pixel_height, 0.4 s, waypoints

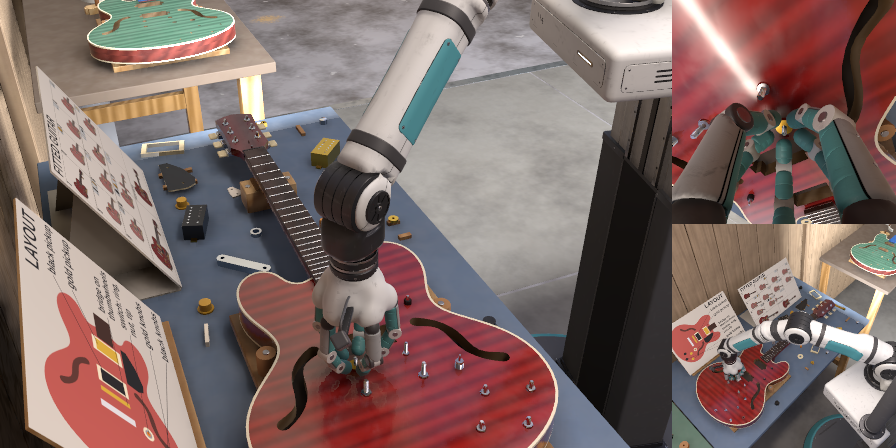R 4 717 739, 0 100 0, -43 0 90, 21, tips 0 -19 147, 17 -6 147, 11 15 147, -11 15 146, -18 -6 146. Base. Camera 802, -2 56 83, 100 3 0

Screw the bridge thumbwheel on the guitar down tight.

R354354088500401500501t500500500i500500500m500500500r500500500l500500500 B500500500
